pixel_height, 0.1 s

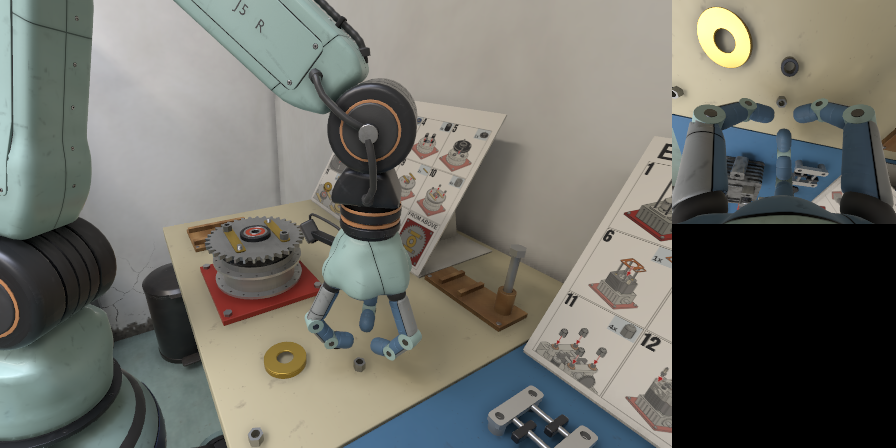R 35 303 323, 0 100 1, 96 0 28, 25, tips 0 -20 133, 18 10 133, -18 10 132. Base. Camera 345, 0 42 91, 100 -1 0

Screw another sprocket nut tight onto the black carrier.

R360347032500500500499t500500500i500500500m500500500
